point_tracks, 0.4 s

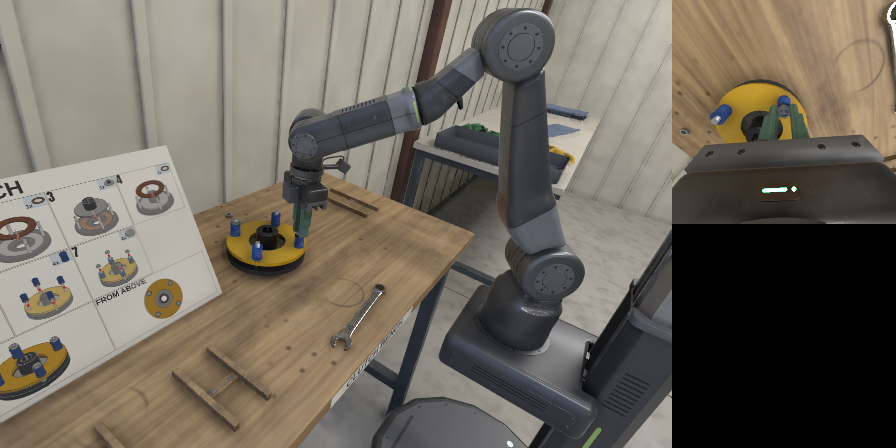R -79 11 874, -13 86 49, 55 47 -69, 16. Base. Camera 536, 13 -86 -49
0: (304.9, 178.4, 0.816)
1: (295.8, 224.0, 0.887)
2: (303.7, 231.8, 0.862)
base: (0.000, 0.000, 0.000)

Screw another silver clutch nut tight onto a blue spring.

0: (304.7, 178.9, 0.816)
1: (301.5, 226.2, 0.883)
2: (297.8, 230.1, 0.866)
